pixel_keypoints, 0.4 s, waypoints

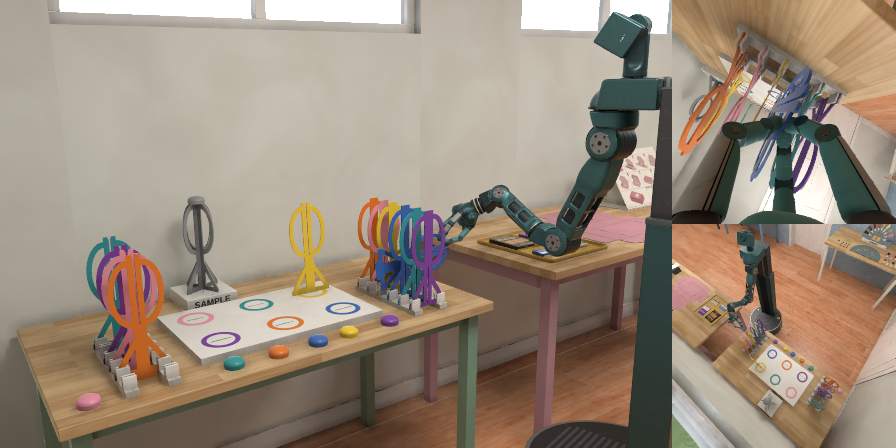R 362 48 2101, -69 67 -27, 52 20 -83, 0, tips 0 -11 152, 5 3 151, -5 3 151. Base. Camera 1416, -2 -97 -22

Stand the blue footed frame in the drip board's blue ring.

R629441489601474495610477483t500527482i471483473m530483473 B500500500
